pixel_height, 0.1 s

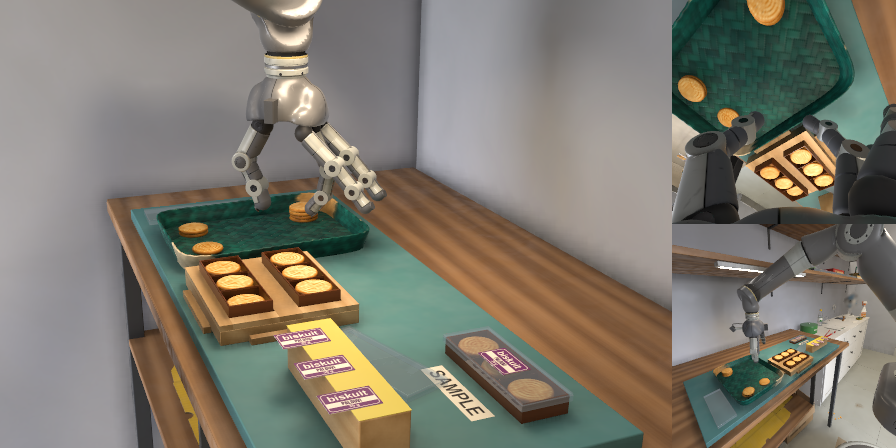R -69 365 1175, -1 100 0, 95 0 -32, 53, tips 0 -39 176, 30 125 157, 0 37 178, -30 124 157. Base. Camera 467, 0 33 95, 100 0 0

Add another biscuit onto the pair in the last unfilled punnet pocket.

R295187098501497500499t500500500i500500500m500500500r500500500
